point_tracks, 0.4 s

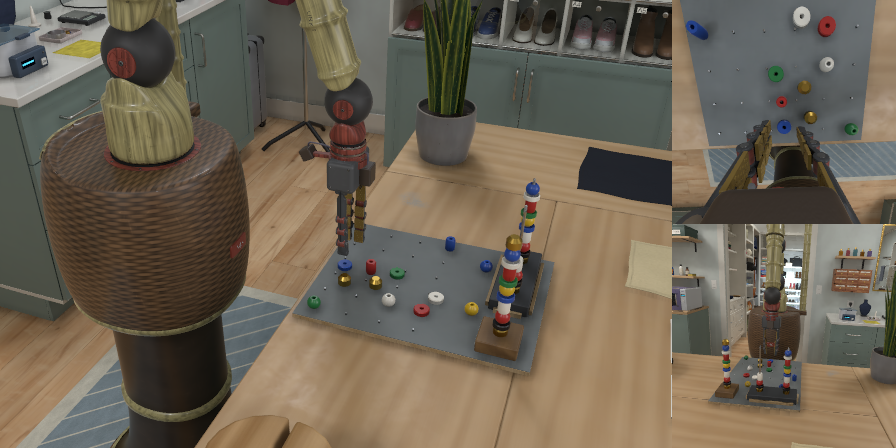R 23 27 1368, 1 85 53, -36 49 -79, 41. Base. Camera 833, 0 -85 -53
0: (347.3, 181.5, 1.304)
1: (352.7, 228.9, 1.392)
2: (341.5, 245.3, 1.344)
base: (0.000, 0.000, 0.000)

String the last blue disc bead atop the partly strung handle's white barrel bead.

0: (344.9, 181.8, 1.306)
1: (349.7, 228.9, 1.394)
2: (338.4, 245.3, 1.346)
